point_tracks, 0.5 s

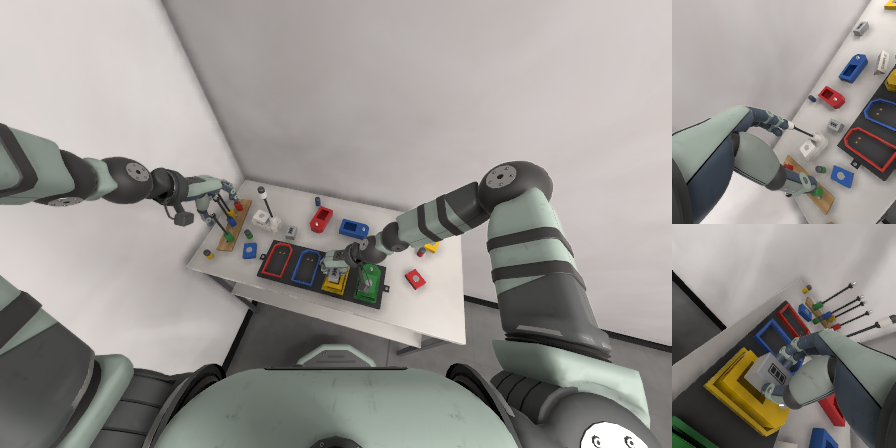R -5 150 705, -1 56 83, -97 -22 14, 28, tips 13 19 104, 20 59 105, 5 59 105, -9 36 47. L -271 -36 532, -1 56 83, -43 75 -50, 68, tips 12 1 104, 20 -79 105, 6 -79 105, -8 -34 55. Base. Head 0 56. Camera 1554, 0 -56 -83
0: (333.4, 253.8, 0.605)
1: (340.7, 272.5, 0.701)
2: (326.1, 268.8, 0.708)
3: (0.013, 0.019, 0.104)
4: (0.020, 0.059, 0.105)
5: (0.005, 0.059, 0.105)
6: (-0.009, 0.036, 0.047)
10: (194.8, 169.9, 0.432)
11: (207.6, 221.7, 0.510)
12: (233.0, 195.3, 0.554)
13: (0.012, 0.001, 0.104)
14: (0.020, -0.079, 0.105)
15: (0.006, -0.079, 0.105)
16: (-0.008, -0.034, 0.055)
base: (0.000, 0.000, 0.000)
head: (-0.002, 0.977)

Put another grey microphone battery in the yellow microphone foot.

0: (334.4, 254.4, 0.611)
1: (339.6, 272.7, 0.708)
2: (329.6, 270.0, 0.713)
3: (0.015, 0.043, 0.096)
4: (0.019, 0.046, 0.102)
5: (0.004, 0.048, 0.101)
10: (195.0, 170.0, 0.432)
11: (207.8, 221.8, 0.510)
12: (233.1, 195.4, 0.554)
14: (0.020, -0.080, 0.105)
15: (0.006, -0.080, 0.105)
